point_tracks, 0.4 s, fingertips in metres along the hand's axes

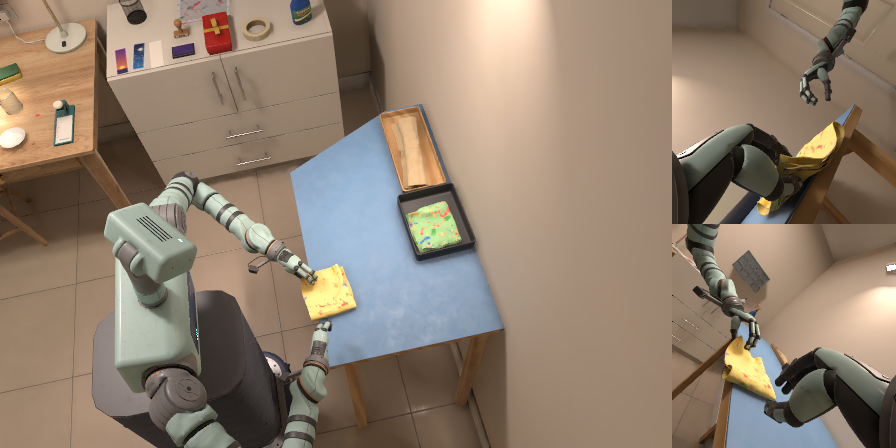R -30 297 1639, 20 -2 98, 14 -99 -5, 21, tips 13 23 104, 18 57 105, 3 56 105. L -77 164 1777, 66 68 33, -51 7 86, 17, tips 13 -25 105, 18 -55 105, 3 -54 105. Base. Camera 1616, -9 -52 -85
0: (313.4, 343.7, 1.521)
1: (322.7, 341.7, 1.640)
2: (324.9, 326.6, 1.638)
3 thumb: (0.013, 0.023, 0.104)
4 index: (0.018, 0.057, 0.105)
5 middle: (0.003, 0.056, 0.105)
10: (280.1, 252.4, 1.737)
11: (305.5, 279.7, 1.793)
12: (311.5, 279.8, 1.761)
13 thumb: (0.013, -0.025, 0.105)
14 index: (0.018, -0.055, 0.105)
15 middle: (0.003, -0.054, 0.105)
base: (0.000, 0.000, 0.000)

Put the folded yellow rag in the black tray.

0: (313.4, 343.8, 1.521)
1: (322.7, 341.8, 1.640)
2: (324.9, 326.6, 1.638)
3 thumb: (0.013, 0.022, 0.105)
4 index: (0.018, 0.056, 0.105)
5 middle: (0.003, 0.057, 0.105)
10: (279.3, 252.3, 1.740)
11: (305.7, 279.5, 1.791)
12: (309.7, 279.6, 1.770)
13 thumb: (0.013, -0.032, 0.105)
14 index: (0.018, -0.049, 0.105)
15 middle: (0.003, -0.047, 0.105)
